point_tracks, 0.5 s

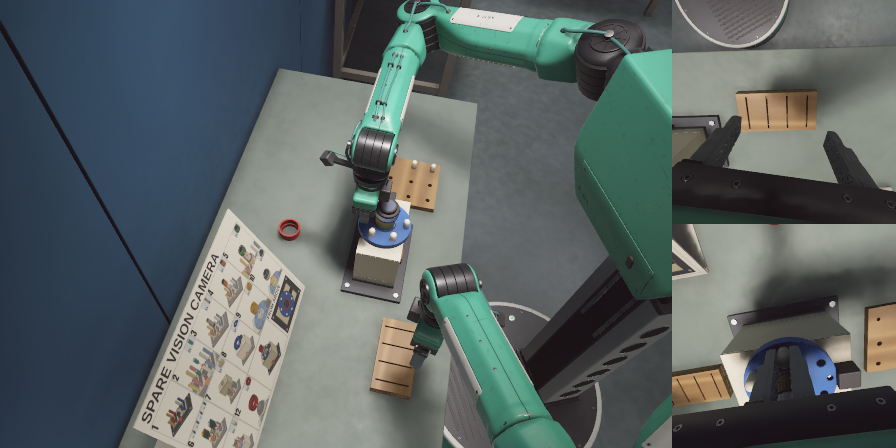R 64 -22 1150, -3 55 84, 22 -81 54, 13. L 167 214 992, -4 55 83, -42 75 -52, 90. Base. Camera 1115, 3 -55 -83
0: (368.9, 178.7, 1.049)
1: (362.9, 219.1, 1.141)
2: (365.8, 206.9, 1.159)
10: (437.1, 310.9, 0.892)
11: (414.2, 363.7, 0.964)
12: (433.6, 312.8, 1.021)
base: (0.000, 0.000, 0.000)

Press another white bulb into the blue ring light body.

0: (368.7, 181.0, 1.056)
1: (363.3, 218.5, 1.151)
2: (365.0, 211.1, 1.162)
10: (437.2, 311.0, 0.892)
11: (414.3, 363.8, 0.963)
12: (433.7, 312.9, 1.020)
